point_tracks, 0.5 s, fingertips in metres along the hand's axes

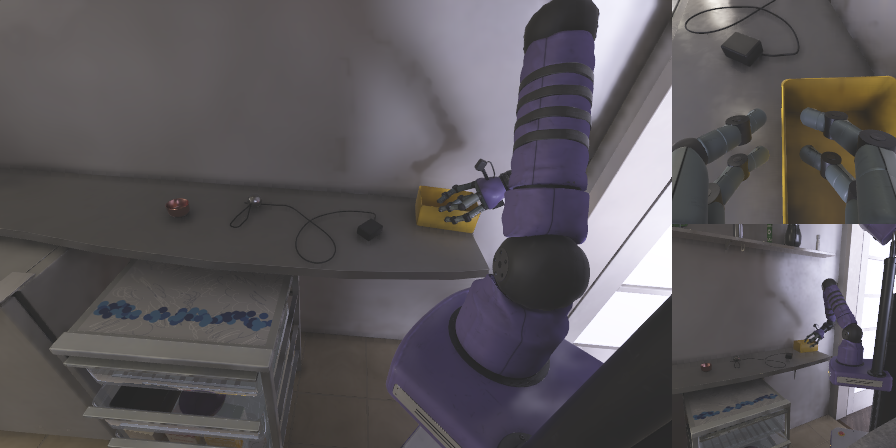R 299 -40 847, -81 38 44, 18 -56 81, 27, tips 18 -22 147, 18 22 146, -18 22 146, -18 -22 146. Camera 1281, 5 -81 -58
0: (490.6, 189.3, 0.794)
1: (445.9, 212.8, 0.828)
2: (444.1, 203.7, 0.866)
3 thumb: (0.018, -0.022, 0.147)
4 index: (0.018, 0.022, 0.146)
5 middle: (-0.018, 0.022, 0.146)
6 ring: (-0.018, -0.022, 0.146)

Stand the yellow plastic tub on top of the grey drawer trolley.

0: (487.3, 193.7, 0.802)
1: (443.2, 216.8, 0.836)
2: (441.5, 207.6, 0.874)
6 ring: (-0.018, -0.022, 0.147)
